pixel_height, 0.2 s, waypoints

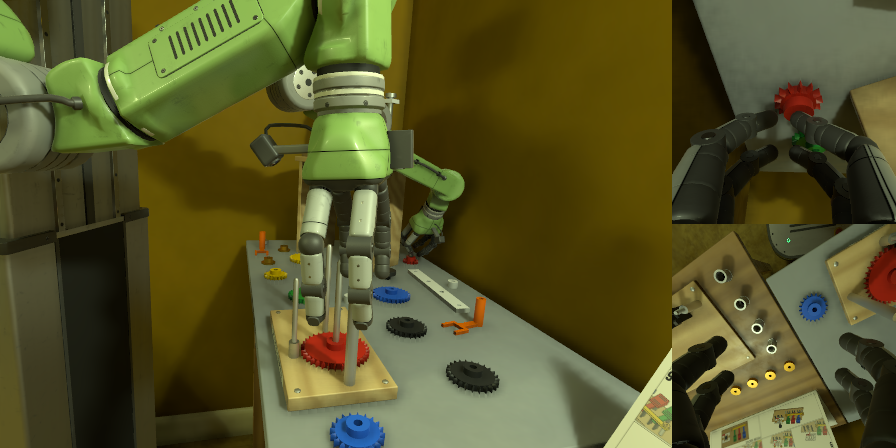R 23 122 337, 9 100 -2, 24 0 97, 100, tips 18 -58 146, 18 58 146, -18 58 146, -18 -58 146. L 254 294 1154, -16 84 51, -96 -1 -29, 10, tips 18 13 146, 18 -14 146, -18 -13 146, -18 13 147. Base. Camera 335, 1 20 98, 100 -5 0

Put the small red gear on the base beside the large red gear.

R353283213500500500501t500500500i500500501m500500501r500500501 L416250037502512500502t501502501i500500500m500500500r500500500
